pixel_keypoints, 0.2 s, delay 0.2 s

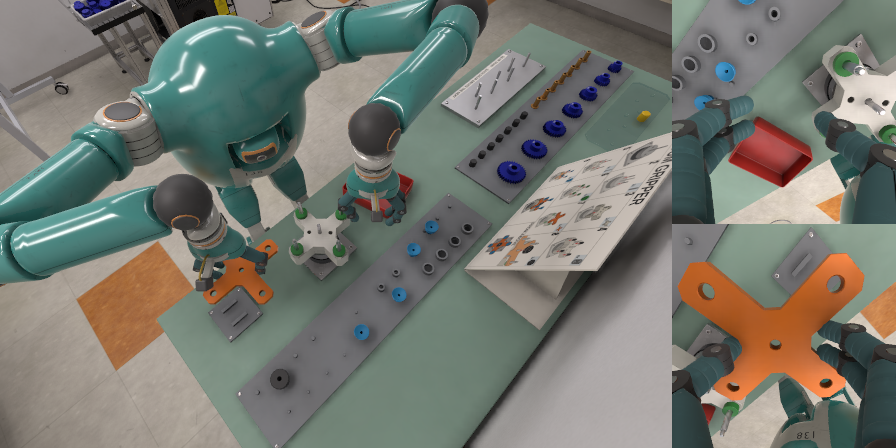R -189 86 647, 4 49 87, -100 1 5, 63, tips 0 -44 145, 12 36 146, -12 37 146. L 73 -16 679, 8 49 87, -100 2 8, 51, tips 0 35 145, 12 -34 147, -12 -33 146. Base. Camera 756, -5 -50 -87

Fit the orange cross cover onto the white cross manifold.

R427473537457521532424522530t500517498i500487498m500487498 L568473478544529475582513489t500500500i500499500m500500500 B500500500
